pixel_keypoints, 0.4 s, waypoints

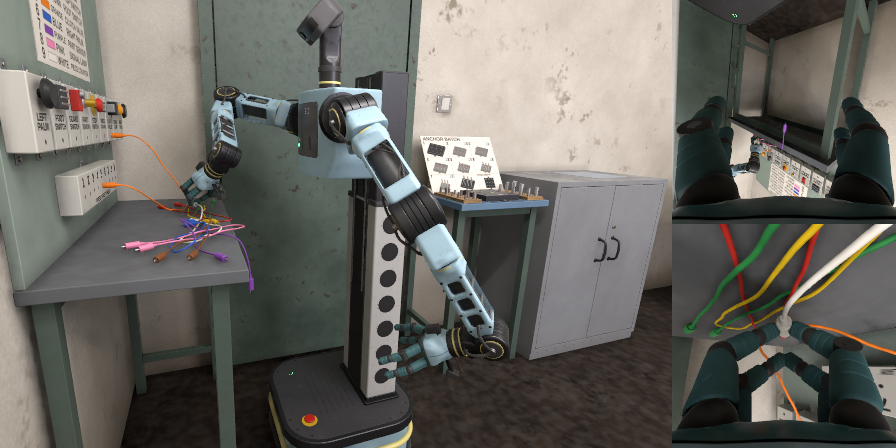R -472 -85 1253, -67 55 50, -49 19 -85, 6, tips 18 -11 128, 19 12 129, -19 6 127, -19 -4 127. L 139 295 901, -84 26 48, -39 33 -86, 112, tips 19 66 131, 19 -66 131, -19 -66 131, -19 66 131. Base. Camera 1101, 2 -97 -24

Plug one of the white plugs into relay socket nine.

R373424499357457495352458501t501520489i502467478m500474483r500525482 L607677500t500500500r500500500
